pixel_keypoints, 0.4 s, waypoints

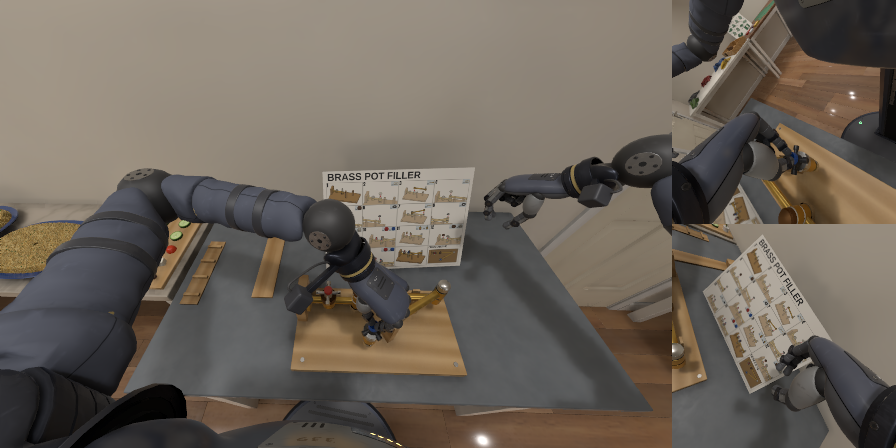R 375 -12 513, 0 68 73, -59 -59 55, 22, tips 15 29 124, 23 66 126, 7 65 125, -10 40 66, -22 39 60. L 74 182 410, 1 68 74, -85 -38 36, 0, tips 14 -37 124, 17 -52 125, 6 -43 70, -10 -41 62, -22 -40 57. Base. Camera 611, 0 -68 -73

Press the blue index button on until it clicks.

R695424506671498504653482504t500500500i500500500m500500500r500500500l500500500 L548603520532643514542651514t502492498i501506498m500500500r500500500l500500500 B500500500
